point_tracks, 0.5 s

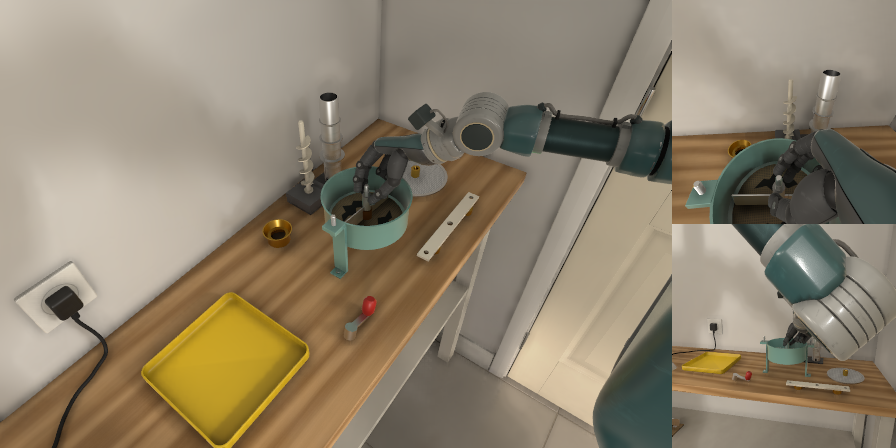R 56 -55 764, -46 79 41, -50 -61 62, 19, tips 15 30 124, 24 64 125, 6 65 125, -10 40 65, -21 39 59. Base. Camera 640, -4 -70 -71
0: (403.6, 131.1, 0.716)
1: (373.4, 197.6, 0.752)
2: (361.3, 185.0, 0.776)
3: (0.015, 0.030, 0.124)
4: (0.024, 0.064, 0.125)
5: (0.006, 0.065, 0.125)
6: (-0.010, 0.040, 0.065)
7: (-0.021, 0.039, 0.059)
base: (0.000, 0.000, 0.000)

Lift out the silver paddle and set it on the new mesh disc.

0: (403.0, 136.1, 0.722)
1: (370.1, 198.6, 0.765)
2: (364.0, 192.1, 0.777)
3: (0.015, 0.036, 0.124)
4: (0.024, 0.055, 0.125)
5: (0.006, 0.056, 0.125)
6: (-0.010, 0.041, 0.066)
7: (-0.021, 0.038, 0.059)
